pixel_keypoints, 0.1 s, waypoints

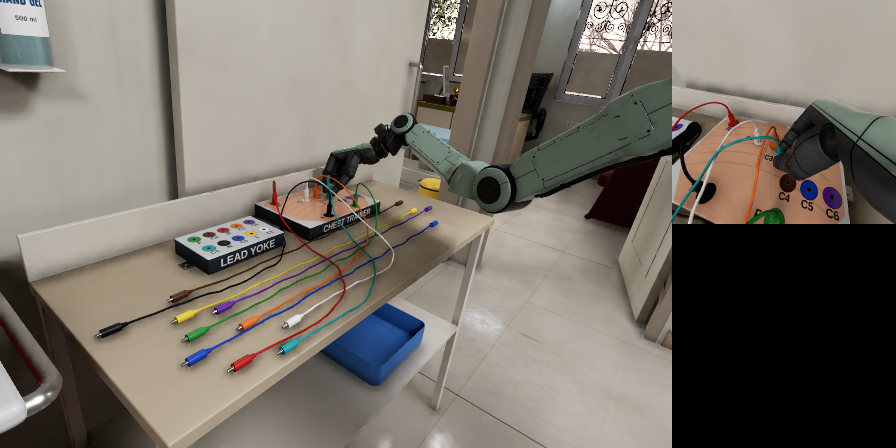R -14 -98 1129, -44 89 -8, -76 -33 55, 0, tips 20 45 148, 22 69 150, 8 54 75, -14 51 67. Base. Camera 424, 9 -91 -40

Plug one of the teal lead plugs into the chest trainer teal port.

R513394503497452503491450503t504535484i507465483m500500500r500500500
